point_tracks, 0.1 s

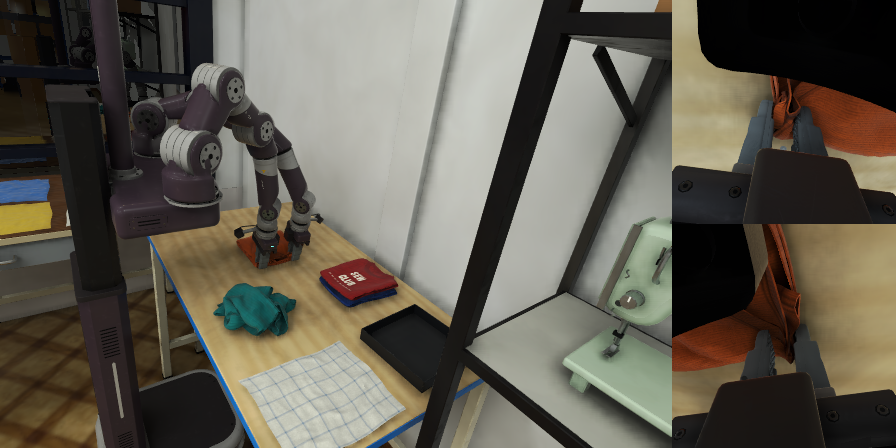R -255 130 1335, -23 80 56, 51 58 -63, 22. L -152 108 1404, -22 80 56, -50 -58 65, 22. Base. Camera 711, 11 -91 -41
0: (264.8, 233.6, 1.268)
1: (257.9, 257.2, 1.348)
2: (262.7, 265.2, 1.322)
10: (298.1, 226.5, 1.337)
11: (290.1, 249.6, 1.417)
12: (295.1, 257.0, 1.390)
base: (0.000, 0.000, 0.000)

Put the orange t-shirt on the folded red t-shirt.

0: (264.3, 233.8, 1.271)
1: (257.7, 257.9, 1.349)
2: (261.9, 264.9, 1.326)
10: (297.6, 226.8, 1.341)
11: (289.8, 250.1, 1.420)
12: (294.3, 256.8, 1.395)
